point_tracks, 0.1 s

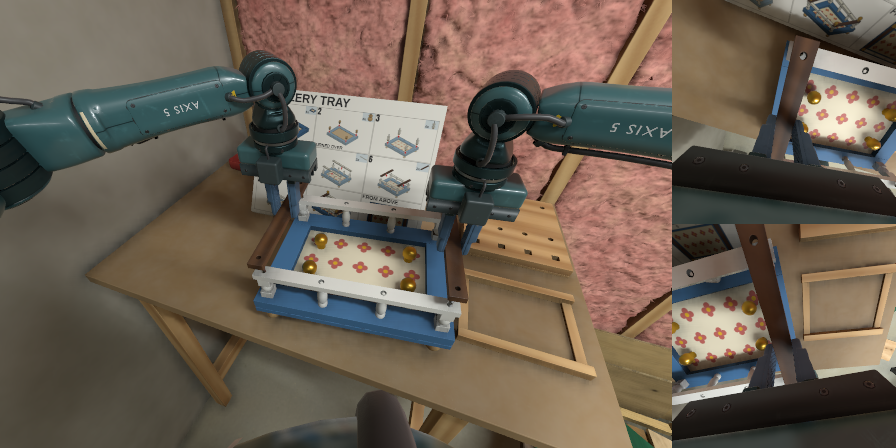R 180 30 454, 0 75 66, 98 14 -16, 23. L -88 -28 518, 0 76 65, 98 14 -16, 23. Base. Head 7 41. Camera 482, 0 -75 -66
0: (476.8, 176.1, 0.375)
1: (437.7, 240.7, 0.458)
2: (466.8, 245.0, 0.451)
10: (275.5, 143.3, 0.440)
11: (296.3, 208.7, 0.515)
12: (273.0, 205.5, 0.522)
base: (0.000, 0.000, 0.000)
head: (0.128, 0.720)

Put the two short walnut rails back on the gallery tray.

0: (476.6, 177.9, 0.375)
1: (440.7, 242.6, 0.457)
2: (463.4, 245.9, 0.452)
10: (276.0, 144.5, 0.443)
11: (294.1, 209.0, 0.519)
12: (275.8, 206.5, 0.524)
head: (0.130, 0.720)
